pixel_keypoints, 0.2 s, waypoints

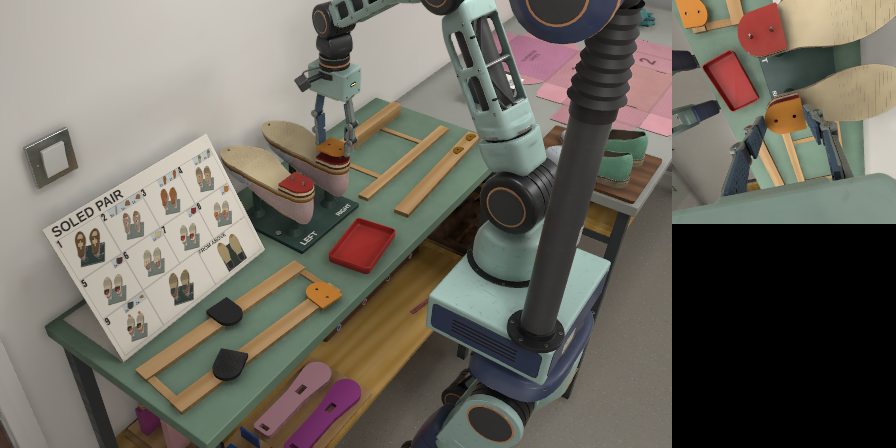R -3 -183 1532, 0 78 62, -80 -37 47, 65. Base. Camera 1006, 0 -78 -62

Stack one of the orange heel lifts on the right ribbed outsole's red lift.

R498302500512383502484367499
